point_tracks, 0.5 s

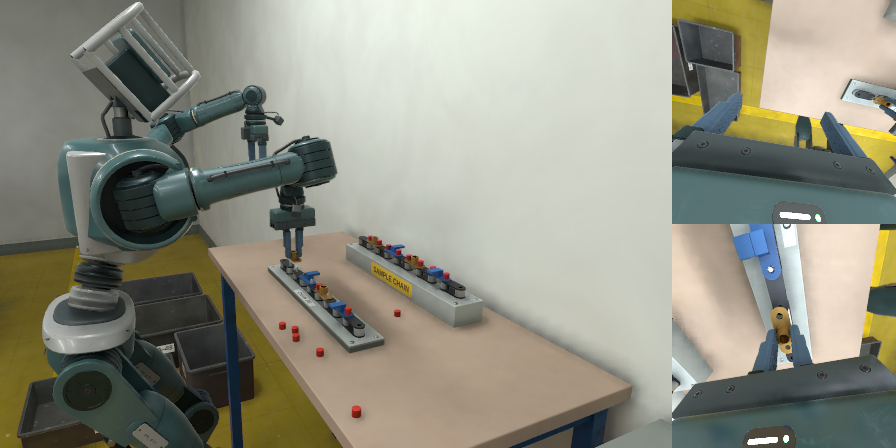R -113 76 1272, 0 97 25, -90 11 -42, 19. L -251 -194 1527, 0 97 24, 42 22 -88, 110. Base. Camera 1316, 0 -97 -25
0: (291.4, 207.7, 1.242)
1: (299.3, 250.7, 1.280)
2: (285.7, 252.7, 1.264)
10: (254.9, 124.0, 1.497)
11: (262.4, 164.7, 1.470)
12: (251.0, 160.2, 1.584)
base: (0.000, 0.000, 0.000)

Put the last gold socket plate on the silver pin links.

0: (291.5, 209.0, 1.243)
1: (296.1, 252.4, 1.278)
2: (289.1, 253.5, 1.269)
10: (254.9, 124.0, 1.497)
11: (262.4, 164.7, 1.469)
12: (250.9, 160.2, 1.584)
